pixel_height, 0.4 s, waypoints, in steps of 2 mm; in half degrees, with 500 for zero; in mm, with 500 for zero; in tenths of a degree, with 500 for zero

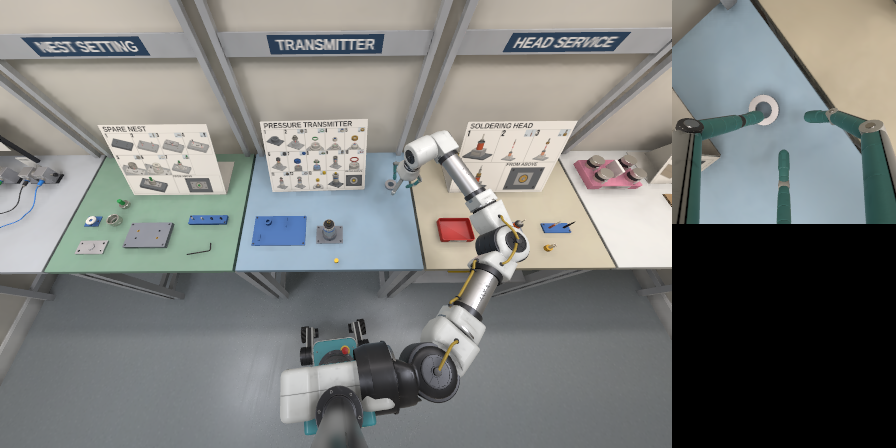R 267 852 609, 3 97 26, 41 22 -89, 59, tips 0 -36 199, 31 18 199, -31 18 199. Base. Camera 1777, 0 90 45, 100 1 0

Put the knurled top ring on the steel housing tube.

R391180448470471499501t500500500i500500500m500500500 B500500500
